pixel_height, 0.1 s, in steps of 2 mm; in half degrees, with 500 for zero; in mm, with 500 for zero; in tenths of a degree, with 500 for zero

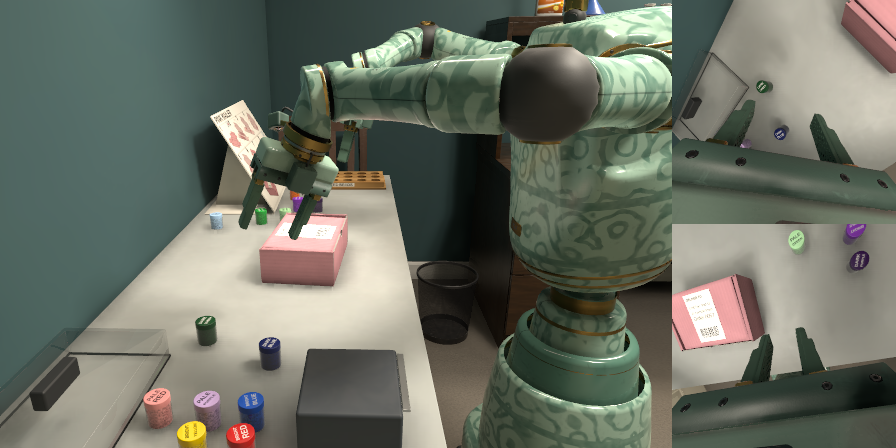R 15 245 1165, -27 95 -14, 12 18 98, 30. L -100 247 696, -42 91 5, 85 37 38, 70. Base. Camera 1207, 0 33 94, 100 1 0

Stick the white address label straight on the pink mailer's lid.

done
